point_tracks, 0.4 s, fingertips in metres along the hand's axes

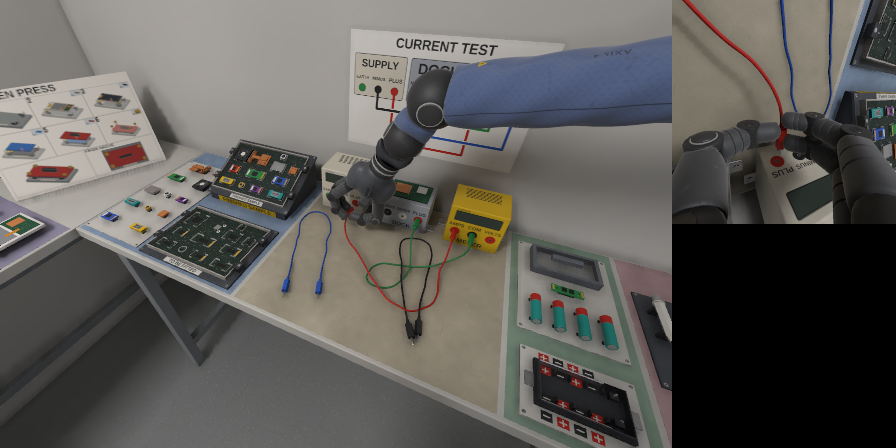R 28 -24 763, -38 51 77, -84 -54 -5, 1, tips 0 -16 159, 15 6 161, -15 10 162. Camera 529, 0 -76 -65
0: (367.9, 184.7, 0.670)
1: (349.6, 215.7, 0.763)
2: (342.6, 211.2, 0.762)
3 thumb: (0.000, -0.016, 0.159)
4 index: (0.015, 0.006, 0.161)
5 middle: (-0.015, 0.010, 0.162)

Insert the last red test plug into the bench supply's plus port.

0: (368.6, 185.8, 0.676)
1: (349.5, 216.2, 0.769)
2: (343.1, 211.8, 0.768)
3 thumb: (0.000, 0.005, 0.146)
4 index: (0.015, -0.011, 0.150)
5 middle: (-0.015, -0.009, 0.150)
